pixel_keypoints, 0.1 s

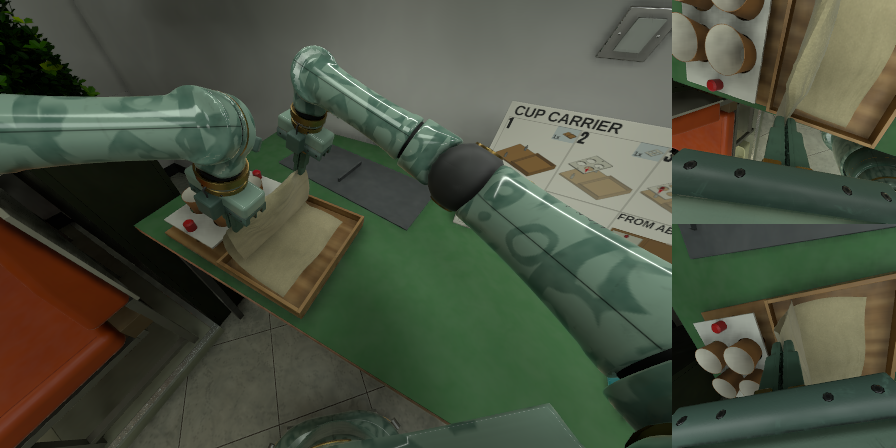R -89 -136 547, -25 53 81, 83 55 -10, 2. L -193 -1 427, -25 53 81, 84 54 -9, 2. Base. Head -9 49. Camera 484, 0 -66 -75

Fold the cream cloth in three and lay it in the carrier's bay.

R473371543459424537469433538 L398457558406515548400507545 B500500500 E500500
